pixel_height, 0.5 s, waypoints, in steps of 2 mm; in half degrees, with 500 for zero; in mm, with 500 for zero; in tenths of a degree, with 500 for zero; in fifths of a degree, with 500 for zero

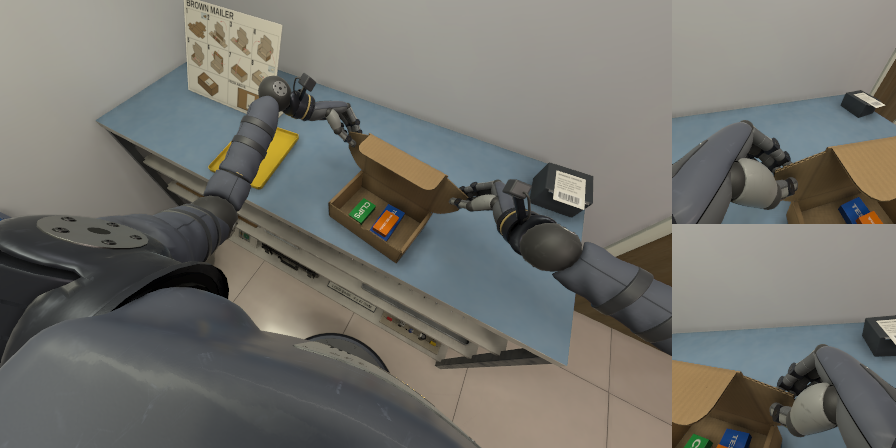R 276 481 347, -54 69 47, 63 -4 77, 5, tips 15 35 124, 21 56 126, 4 54 125, -12 59 121, -27 59 109. L 49 481 534, 57 70 -43, -63 4 -78, 3, tips 15 -37 125, 21 -57 126, 4 -54 126, -13 -57 122, -27 -58 110. Base. Head 26 60. Camera 1452, 0 87 50, 100 0 0

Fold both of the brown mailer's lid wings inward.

R455197485502511501495t501513496i499491497m501495498r500488500l500491500 L352140485499487497497t502483493i499509497m501506497r500509500l500508500 B500500500
